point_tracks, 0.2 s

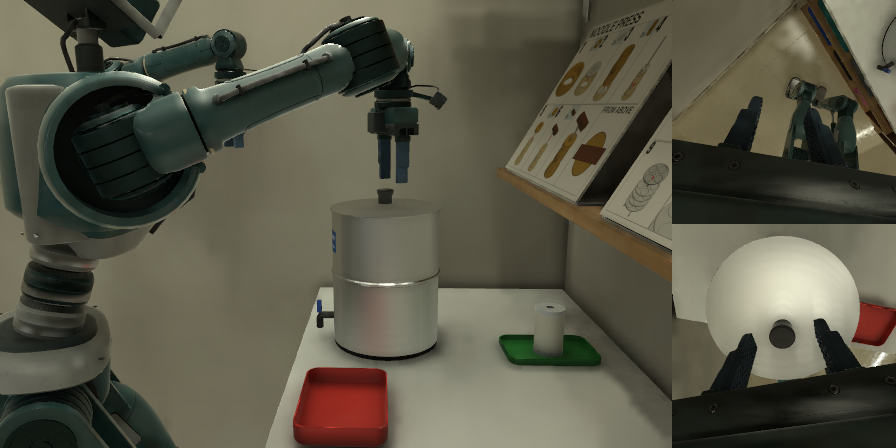R 105 -92 1048, 1 98 20, 33 19 -92, 62. L -230 -184 1275, 1 98 20, 55 16 -82, 46. Base. Camera 448, -2 -98 -20
0: (392.4, 106.9, 1.024)
1: (382.9, 171.0, 1.087)
2: (401.8, 175.8, 1.010)
10: (230.1, 85.9, 1.252)
11: (238.7, 141.5, 1.249)
12: (227.0, 140.3, 1.302)
base: (0.000, 0.000, 0.000)

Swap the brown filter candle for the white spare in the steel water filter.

0: (388.4, 110.7, 1.026)
1: (380.7, 174.9, 1.081)
2: (395.9, 179.0, 1.019)
10: (230.1, 85.9, 1.252)
11: (238.8, 141.4, 1.249)
12: (227.0, 140.2, 1.302)
